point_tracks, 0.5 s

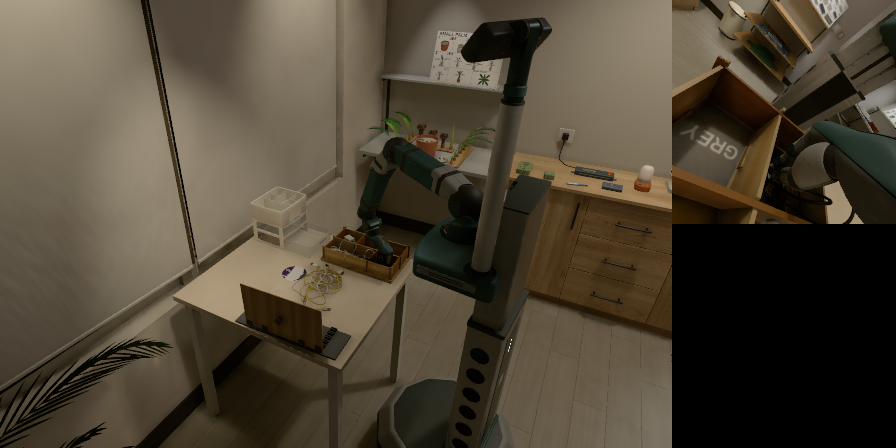R 193 175 1915, -11 89 44, 69 39 -61, 0, tips 16 45 124, 25 49 125, 7 47 124. Base. Camera 1151, 0 -86 -51
0: (385.4, 239.6, 1.861)
1: (379.1, 263.6, 1.921)
2: (382.7, 265.7, 1.909)
3: (0.016, 0.045, 0.124)
4: (0.025, 0.049, 0.125)
5: (0.007, 0.047, 0.124)
base: (0.000, 0.000, 0.000)

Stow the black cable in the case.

0: (385.4, 237.9, 1.858)
1: (376.5, 260.4, 1.926)
2: (385.3, 265.6, 1.896)
3: (0.015, 0.021, 0.125)
4: (0.024, 0.071, 0.125)
5: (0.007, 0.065, 0.125)
